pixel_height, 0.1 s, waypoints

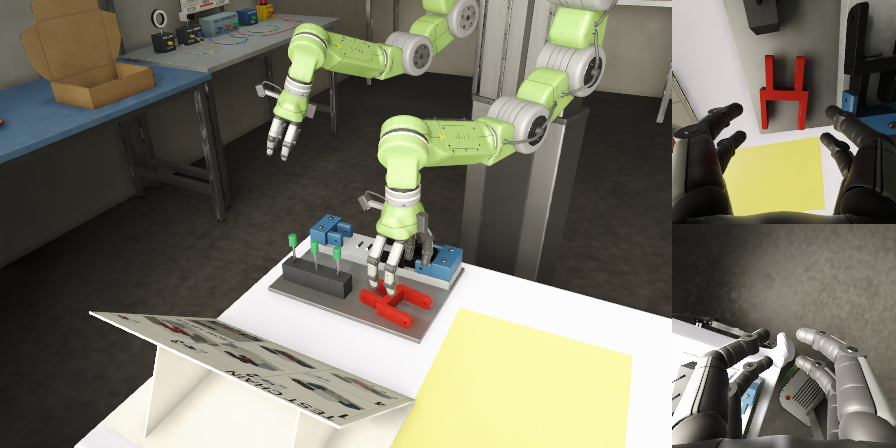R -152 506 1187, -34 94 6, 18 0 98, 28, tips 18 -23 147, 18 22 147, -18 22 147, -18 -22 146. L 96 597 811, 0 100 0, 64 0 76, 92, tips 18 54 147, 18 -54 147, -18 -54 147, -18 54 147. Base. Camera 701, -2 52 85, 100 4 0

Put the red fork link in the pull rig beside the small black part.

R280148196500500500501t500501500i500500500m500500500r500500500 L399293049500500500501t500501500i500500500m500499500r500500500 B500500500
